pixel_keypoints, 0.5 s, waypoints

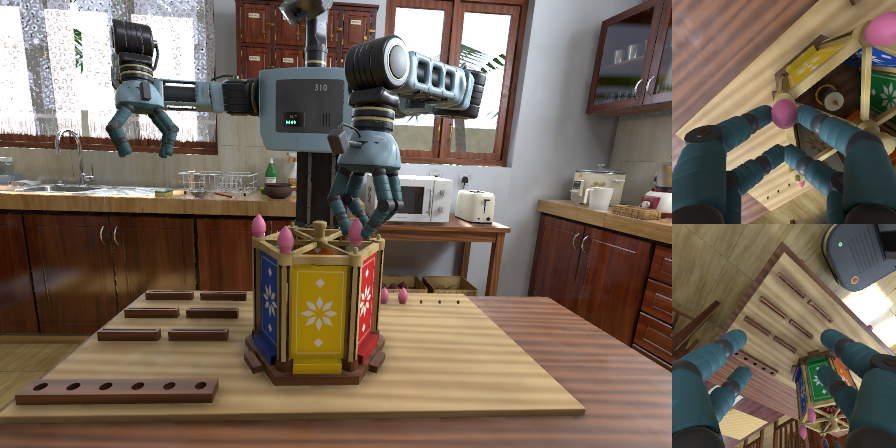R -397 -154 700, 8 99 8, 72 -11 69, 60, tips 19 -38 131, 19 38 131, -19 38 131, -19 -38 131. L 40 4 489, -7 99 15, -81 -14 57, 16, tips 19 16 130, 19 -15 131, -19 -4 126, -19 5 127. Base. Camera 347, 4 -98 -20

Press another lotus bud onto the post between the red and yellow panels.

R303301500286387496332390503t500499500i500501500m500501500r500499500 L532399508520521499532524517t500470483i500544466m500531475r500469475 B500500500
